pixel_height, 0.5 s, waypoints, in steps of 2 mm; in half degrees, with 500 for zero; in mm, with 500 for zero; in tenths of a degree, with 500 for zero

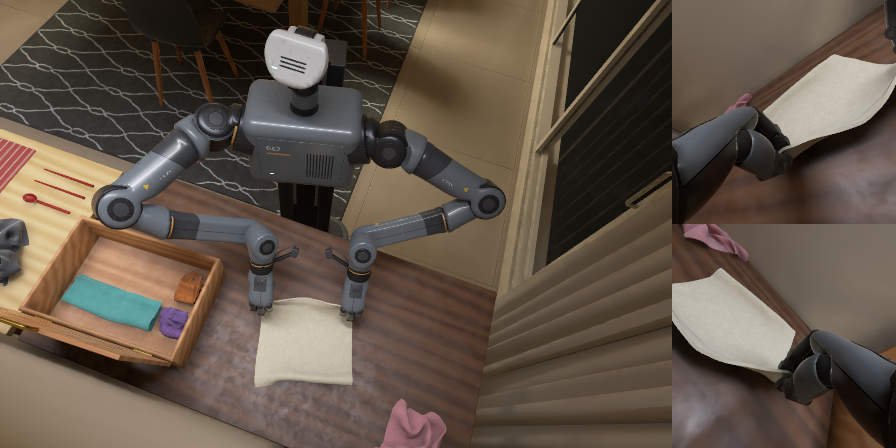R -108 1207 346, -1 100 -2, -5 -2 -100, 0, tips 16 43 121, 24 54 124, 6 55 124, -13 49 121. L 122 1209 337, -1 100 -1, 9 1 100, 0, tips 17 -42 122, 24 -56 125, 6 -56 125, -13 -49 121. Base. Camera 2074, 7 89 45, 100 -8 0

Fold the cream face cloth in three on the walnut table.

R267295436519500498500t505524488i499483492m500492495r500501500 L346300435518500499500t504474487i498520491m500509496r500499500 B500500500
